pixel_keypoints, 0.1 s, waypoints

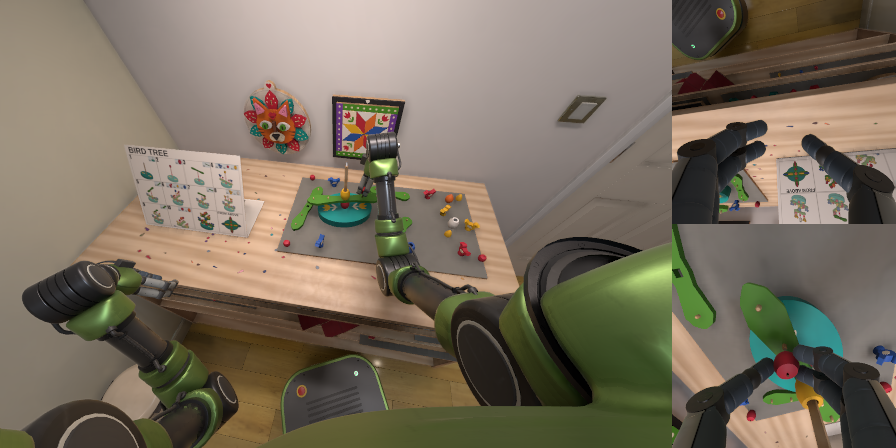R 103 -130 824, -20 57 80, -34 72 -60, 18, tips 0 -17 145, 12 17 147, -12 17 147. L -456 154 590, 14 31 94, -91 -34 25, 34, tips 0 26 146, 12 -25 146, -12 -25 146. Base. Camera 718, 0 -60 -80

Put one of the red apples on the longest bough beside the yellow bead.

R537414514527447507525454517t500505498i500498499m500493498 L279580499319578501336593497t500500500i500500500m500500500 B500500500
